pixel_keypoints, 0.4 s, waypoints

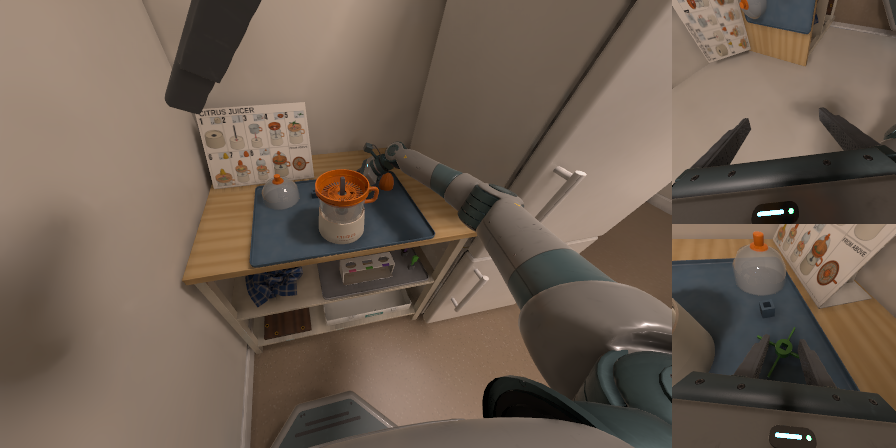R 15 -145 898, -75 32 58, 23 -70 68, 54. L -136 -168 190, -69 31 65, 26 95 -17, 128. Base. Head -12 45. Camera 568, 0 -70 -71

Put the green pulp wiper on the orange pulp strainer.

R527425501502449516504442486 L393062502 B500500500
